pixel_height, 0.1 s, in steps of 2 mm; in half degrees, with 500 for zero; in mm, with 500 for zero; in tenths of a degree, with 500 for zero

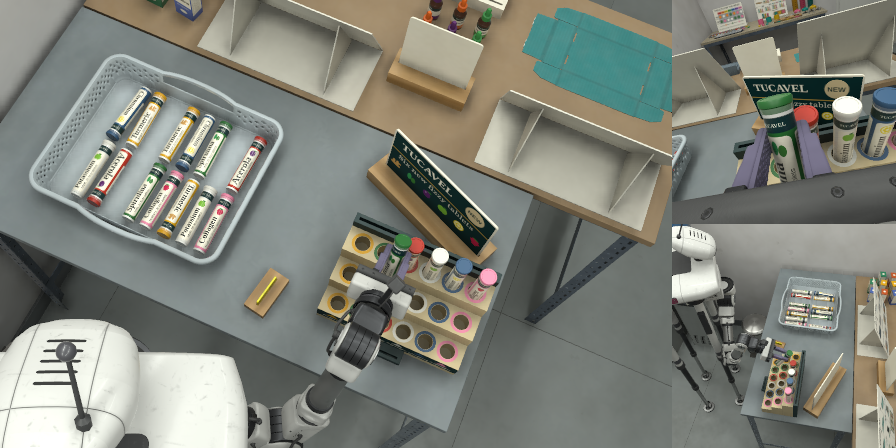R 213 1367 481, 38 35 86, 91 0 -41, 28. Base. Camera 2494, 7 93 37, 100 -7 0

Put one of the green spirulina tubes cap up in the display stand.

R393248563514499494472 B500500500
